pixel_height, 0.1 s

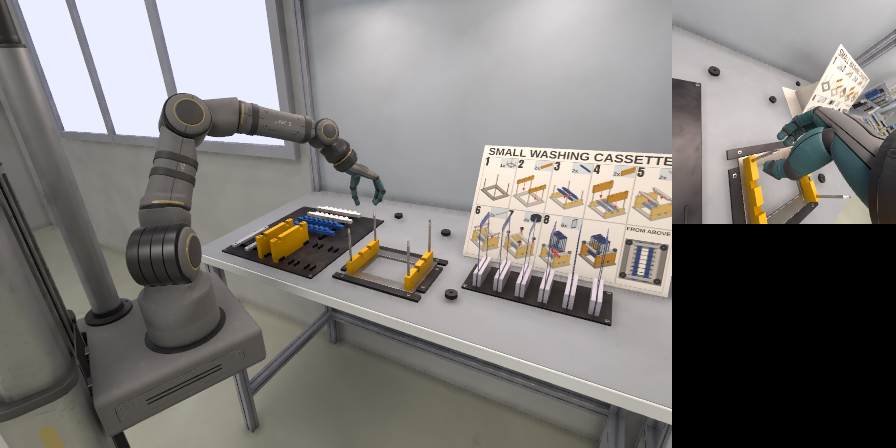R 52 351 951, -3 100 2, 99 3 11, 34, tips 13 16 105, 18 63 105, 4 63 105. Base. Camera 502, -3 40 92, 100 8 0

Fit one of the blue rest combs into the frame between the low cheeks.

R345195145499464499501t500500500i500500500m500500500 B500500500
